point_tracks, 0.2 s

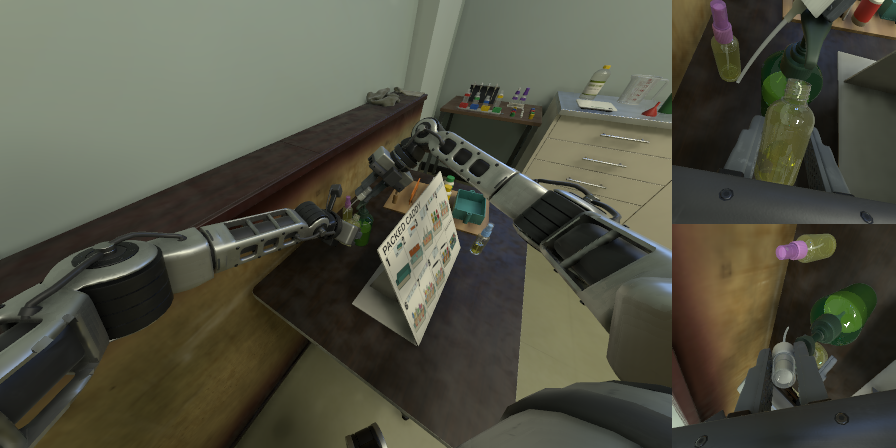R 75 -82 612, -64 56 52, 76 50 41, 21. L 43 22 636, 46 14 88, 79 38 -47, 38. Base. Head -19 41. Camera 527, 0 -75 -66
0: (396.9, 162.2, 0.550)
1: (356.9, 188.9, 0.604)
2: (367.5, 197.1, 0.621)
10: (330.0, 225.1, 0.531)
11: (358.7, 234.8, 0.623)
12: (341.9, 226.7, 0.650)
base: (0.000, 0.000, 0.000)
head: (-0.332, 0.720)

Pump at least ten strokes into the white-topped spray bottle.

0: (395.8, 170.0, 0.564)
1: (359.5, 197.4, 0.622)
2: (364.6, 201.3, 0.630)
10: (329.9, 225.1, 0.531)
11: (353.0, 232.1, 0.632)
12: (347.2, 229.3, 0.641)
